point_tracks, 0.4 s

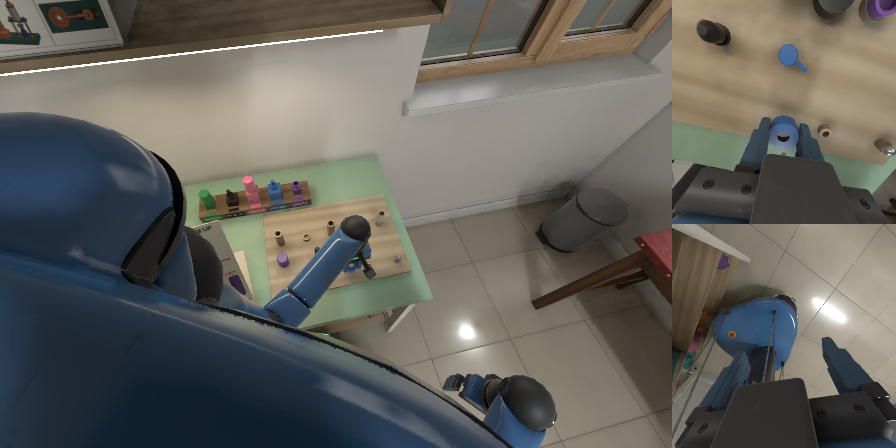R 304 398 648, 0 51 86, 82 49 -29, 94. L 48 131 902, 0 52 86, 96 -24 15, 35. Base. Head 30 59. Camera 891, 0 -51 -86
0: (494.2, 399.4, 0.544)
1: (445.5, 381.9, 0.664)
2: (493.7, 415.7, 0.631)
10: (352.4, 247.4, 0.800)
11: (358.6, 262.0, 0.907)
12: (342.0, 266.6, 0.898)
base: (0.000, 0.000, 0.000)
head: (0.525, 1.036)

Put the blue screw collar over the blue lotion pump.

0: (494.1, 399.4, 0.544)
1: (445.4, 381.9, 0.664)
2: (493.6, 415.7, 0.631)
10: (333.6, 223.4, 0.795)
11: (338.9, 238.7, 0.906)
12: (328.4, 247.6, 0.889)
